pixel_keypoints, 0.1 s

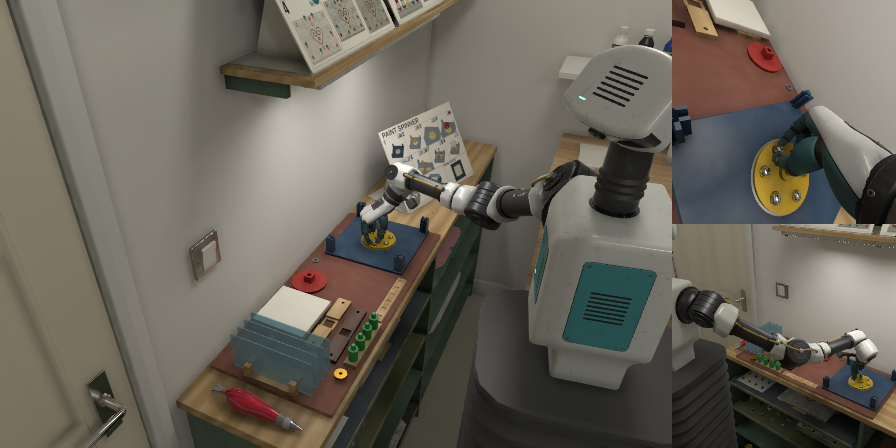R 115 50 1638, 1 84 54, -98 11 -15, 4, tips 15 32 125, 16 58 126, 6 44 67, -10 41 60, -21 40 55. Base. Camera 970, -1 -84 -54

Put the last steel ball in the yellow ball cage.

R537474501539523500534523501t501508498i501494498m500500500r500500500l500500500 B500500500
